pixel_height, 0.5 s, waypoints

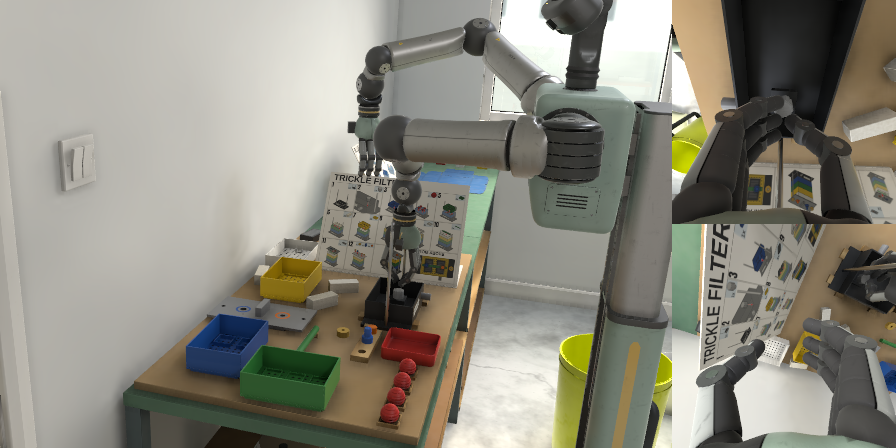R 103 409 1889, 1 100 0, 18 0 -98, 44, tips 0 -32 145, 23 30 147, 0 30 147, -23 30 147. L 192 644 1656, -1 100 0, -96 -1 27, 2, tips 0 10 145, 23 -9 146, 0 -10 146, -23 -9 146. Base. Camera 739, 1 29 96, 100 -4 0

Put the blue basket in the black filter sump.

R365167330500501500499t500500500i500500500m500500500r500500500 L396275099500500500508t500506500i500494500m500495500r500494500 B500501500
